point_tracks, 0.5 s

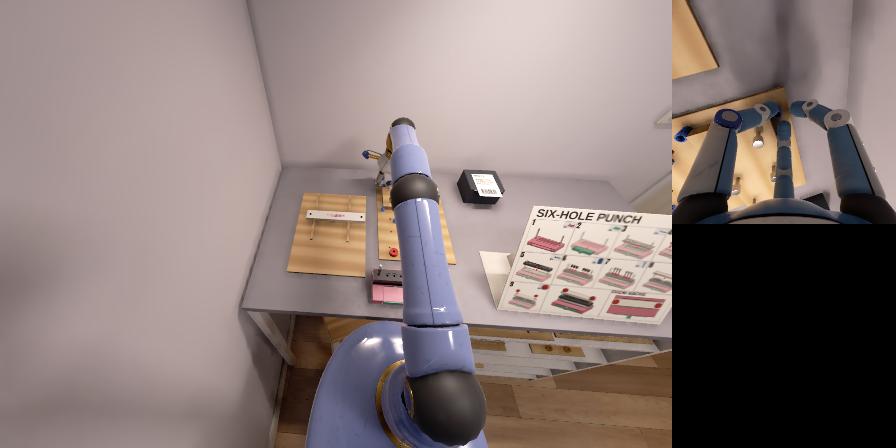R 184 -165 973, -4 44 90, 73 -60 33, 18, tips 0 -17 147, 15 8 147, -15 9 147. Base. Head 5 52. Camera 703, 0 -62 -79
0: (390.6, 159.3, 0.865)
1: (379.7, 182.7, 0.967)
2: (386.3, 177.4, 0.979)
3: (0.000, -0.017, 0.147)
4: (0.015, 0.008, 0.147)
5: (-0.015, 0.009, 0.147)
base: (0.000, 0.000, 0.000)
head: (0.079, 0.902)

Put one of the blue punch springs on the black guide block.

0: (389.8, 162.4, 0.876)
1: (379.2, 185.2, 0.978)
2: (385.7, 179.9, 0.990)
head: (0.079, 0.900)
